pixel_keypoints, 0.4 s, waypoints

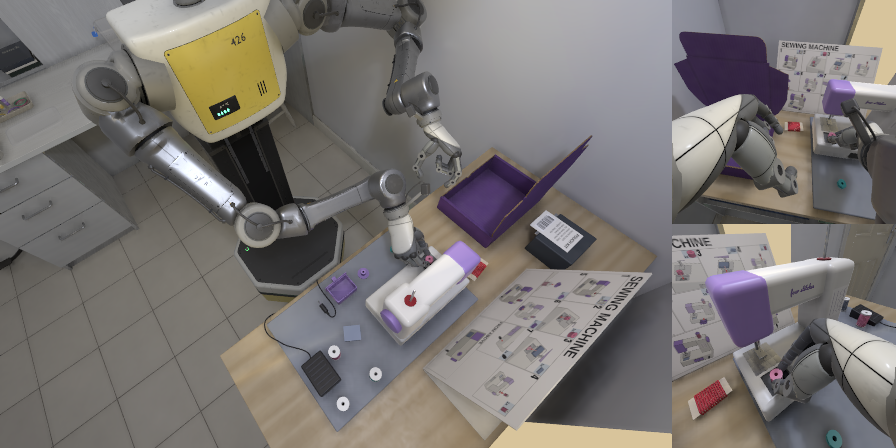R 244 94 864, 63 51 58, -25 85 -47, 7, tips 15 32 134, 18 62 136, 7 48 72, -11 45 64. L 265 -119 865, -21 87 45, -89 -36 28, 37, tips 13 -14 127, 16 -88 129, 7 -47 80, -11 -43 71. Base. Camera 901, -8 -50 -86

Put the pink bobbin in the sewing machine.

R565522513588549509587558514t499504499i501496499m500500501r500500501 L612368500585427501608439498t499500501i500500500m500500500r500500500 B500500500
